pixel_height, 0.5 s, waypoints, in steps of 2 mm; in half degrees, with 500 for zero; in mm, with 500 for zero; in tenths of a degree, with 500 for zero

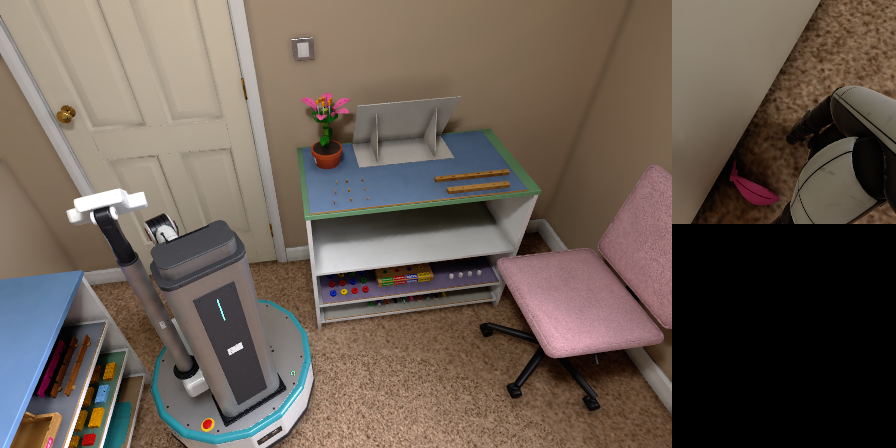R -912 1682 1491, -60 73 31, 80 54 28, 87, tips 21 -8 177, 22 139 179, 9 62 103, -15 57 93, -31 56 83. Base. Camera 1766, -2 67 74, 100 4 0

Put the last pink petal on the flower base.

R179273042499500500496t500502500i500496500m500500492r500501493l501502494 B501500500
